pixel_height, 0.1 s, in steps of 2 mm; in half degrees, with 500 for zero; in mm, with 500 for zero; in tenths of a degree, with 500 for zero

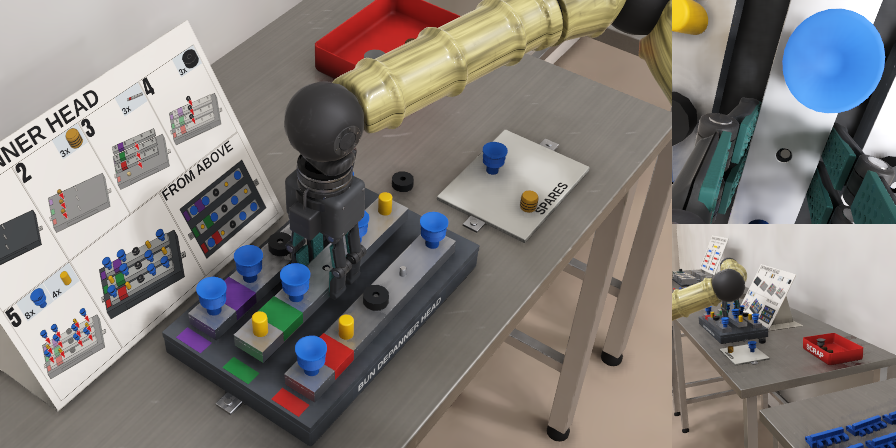R -13 944 884, 0 100 0, 80 0 -60, 44. Base. Camera 1871, 0 70 71, 100 0 0

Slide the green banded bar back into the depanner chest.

R325265465500500500487 B500500500
